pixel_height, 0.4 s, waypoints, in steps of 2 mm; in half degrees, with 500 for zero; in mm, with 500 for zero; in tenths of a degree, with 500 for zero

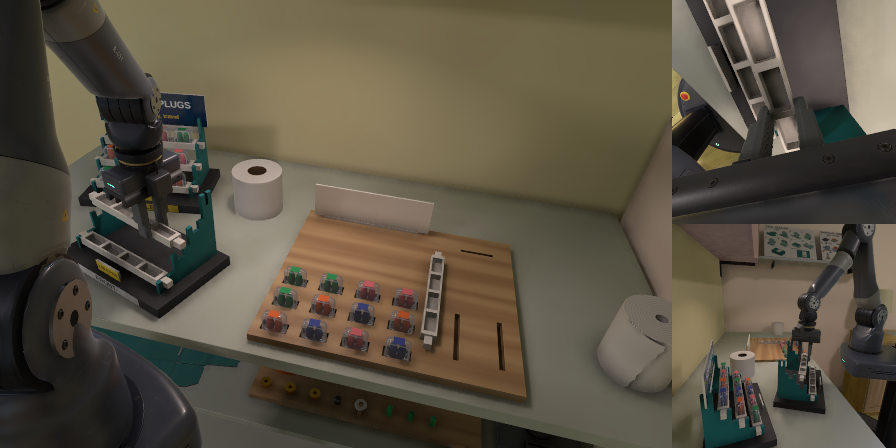R -284 468 636, -3 100 3, 53 0 85, 24. Base. Camera 1320, 3 58 82, 100 -5 0

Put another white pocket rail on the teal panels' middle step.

R152225425500501500497 B500500500
